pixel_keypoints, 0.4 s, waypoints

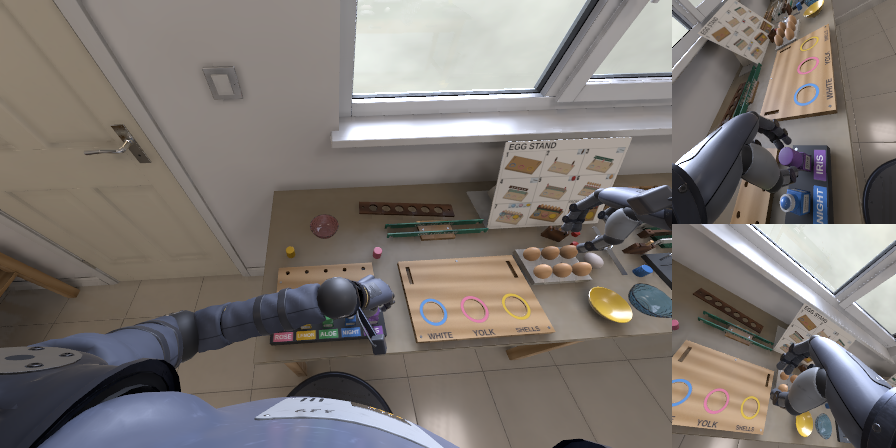R 436 21 441, 0 61 79, 16 -78 60, 29, tips 15 25 124, 23 69 125, 6 69 125, -10 40 66, -22 39 59. L 98 220 625, 1 63 78, -83 44 -35, 34, tips 15 -22 124, 24 -71 126, 7 -71 126, -10 -40 66, -22 -39 60. Base. Head 9 53. Camera 1505, 0 -61 -79

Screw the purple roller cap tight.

R807444500746531504735502497t500500500i500500500m500500500r500500500l500500500 L543600500536641495537614509t500500500i500500500m500500500r500500500l500500500 B500500500
